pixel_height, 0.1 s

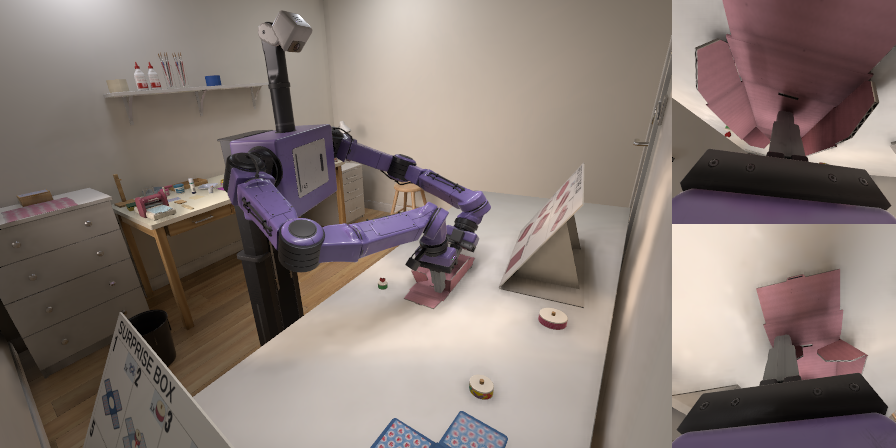R 237 526 787, 16 98 10, -75 5 66, 0. L 290 532 889, -48 79 -39, 74 14 -65, 0. Camera 552, -3 37 93, 100 9 0

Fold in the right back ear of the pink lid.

R440281025501500501501 L446269014501500500501
